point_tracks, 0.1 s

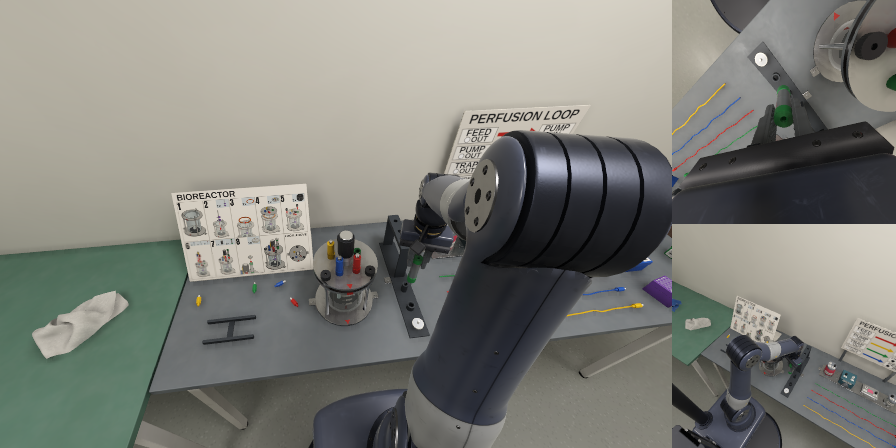R 208 98 679, 0 73 68, -97 -16 17, 23. Base. Head -7 44. Camera 763, 0 -72 -69
0: (426.9, 227.7, 0.596)
1: (424.4, 262.7, 0.675)
2: (407.3, 259.6, 0.682)
base: (0.000, 0.000, 0.000)
head: (-0.115, 0.760)

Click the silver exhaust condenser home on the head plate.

0: (417.3, 211.3, 0.576)
1: (411.0, 249.0, 0.655)
2: (402.9, 246.8, 0.660)
